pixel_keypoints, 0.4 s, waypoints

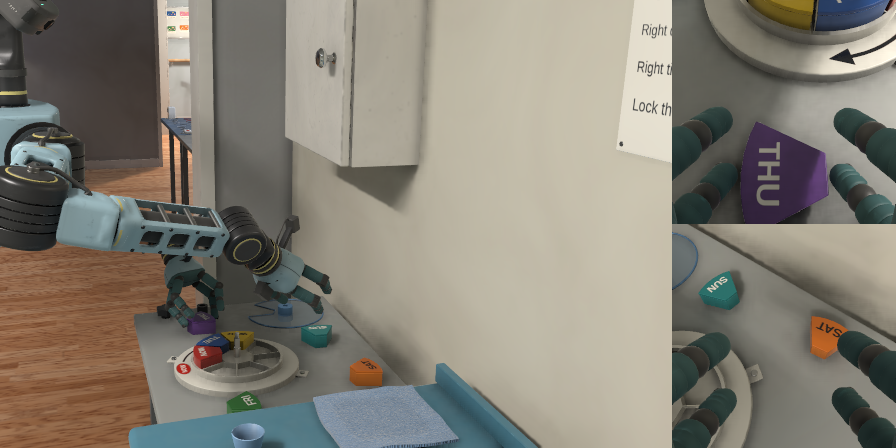R -56 120 1288, 40 47 79, 84 16 -53, 58, tips 19 -37 131, 19 37 131, -19 37 131, -19 -37 131. L -285 188 1586, 45 81 -37, -77 15 -62, 55, tips 19 35 131, 19 -36 131, -19 -36 131, -19 36 131. Base. Camera 1490, 3 -97 -26

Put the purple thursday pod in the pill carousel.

R434558500448595501486609499t500500500i500500500m500499500r500500500 L345548496352623498379613494t500495500i500507500m500507500r500493500 B500500500
